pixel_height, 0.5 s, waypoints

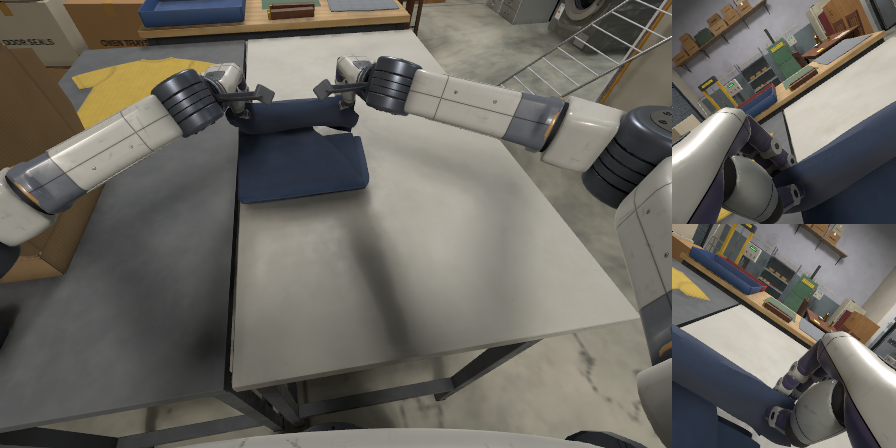R 10 347 619, -21 86 46, -20 -50 84, 3, tips 16 31 124, 19 50 125, 4 49 126, -13 47 121, -28 49 109. L -188 347 587, 6 86 51, 8 50 -86, 5, tips 16 -29 124, 24 -48 125, 3 -48 126, -13 -47 122, -28 -49 109. Base. Head -3 52. Camera 516, 0 78 62, 100 0 0

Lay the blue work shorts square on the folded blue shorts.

R345144103495500499497t501519494i500486494m501492496r500500501l500500500 L251153103495500500496t500479493i496512495m502507495r500499499l500499500 B500500500
